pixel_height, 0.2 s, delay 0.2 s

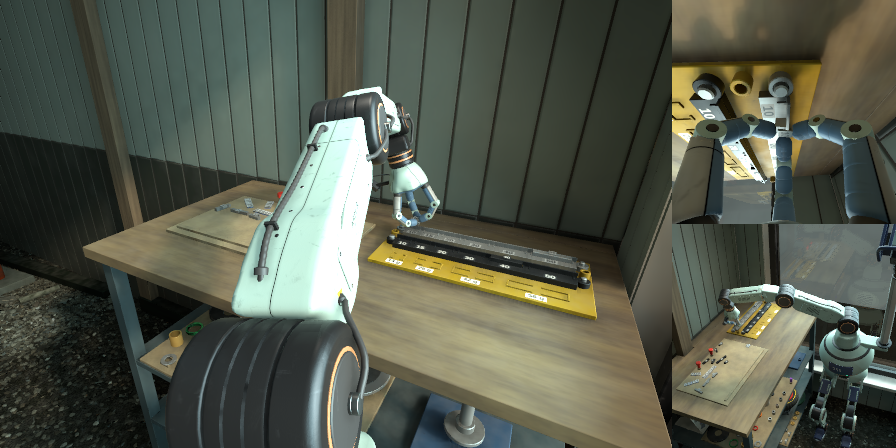R 208 367 858, 34 93 -13, 82 -22 53, 12, tips 0 -18 132, 15 9 132, -7 4 132. Base. Camera 414, 0 40 92, 100 0 0

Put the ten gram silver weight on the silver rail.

R419222045493499491497t500502499i498498499m501499499
